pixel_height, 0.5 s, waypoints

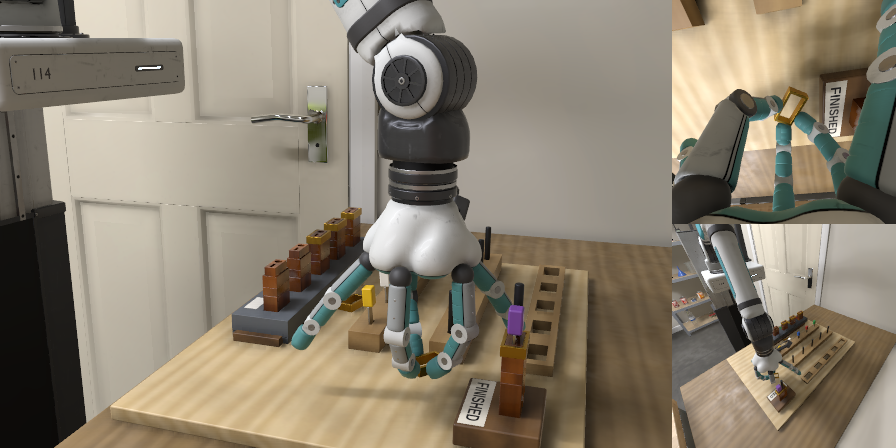R 74 282 605, 0 100 0, 14 0 -99, 19, tips 0 -15 147, 107 -35 134, 11 16 147, -11 14 146, -105 -34 136. Base. Camera 343, 0 25 97, 100 1 0

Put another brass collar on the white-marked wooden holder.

R348276113500467501485t500504498i492503506m496495497r503498499l506502504 B500500500
